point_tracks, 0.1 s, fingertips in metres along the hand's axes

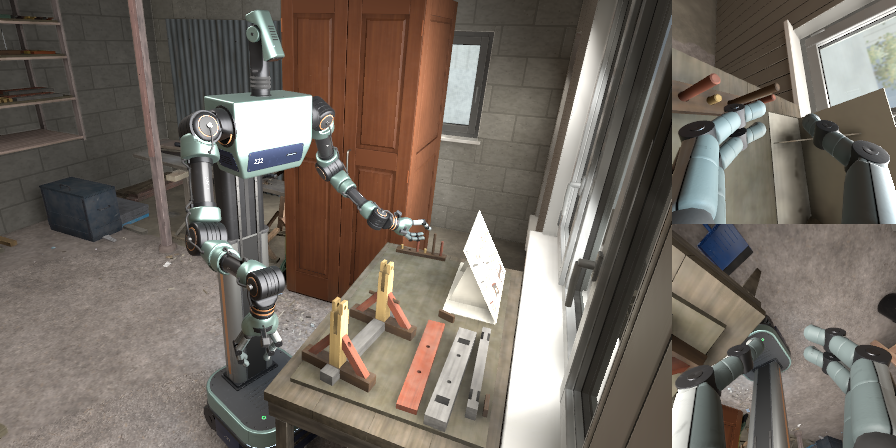R -206 341 1115, -18 87 45, -92 1 -39, 38, tips 0 -28 145, 12 27 147, -12 27 146. L 376 34 1848, 89 23 40, 45 -60 -65, 35, tips 0 27 146, 12 -26 147, -12 -26 147. Base. Camera 915, 3 -92 -40
0: (259.6, 319.7, 1.061)
1: (266.2, 354.3, 1.127)
2: (243.7, 357.3, 1.104)
3 thumb: (0.000, -0.028, 0.145)
4 index: (0.012, 0.027, 0.147)
5 middle: (-0.012, 0.027, 0.146)
10: (400.1, 224.4, 1.800)
11: (427.2, 227.1, 1.830)
12: (419.6, 234.8, 1.866)
13 thumb: (0.000, 0.027, 0.146)
14 index: (0.012, -0.026, 0.147)
15 middle: (-0.012, -0.026, 0.147)
base: (0.000, 0.000, 0.000)

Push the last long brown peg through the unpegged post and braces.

0: (259.6, 319.8, 1.061)
1: (266.2, 354.3, 1.127)
2: (243.4, 357.4, 1.104)
3 thumb: (0.000, -0.029, 0.145)
4 index: (0.012, 0.028, 0.147)
5 middle: (-0.012, 0.028, 0.146)
10: (400.6, 222.7, 1.813)
11: (428.8, 224.7, 1.831)
12: (421.8, 231.3, 1.873)
13 thumb: (0.000, 0.026, 0.145)
15 middle: (-0.012, -0.026, 0.146)
base: (0.000, 0.000, 0.001)
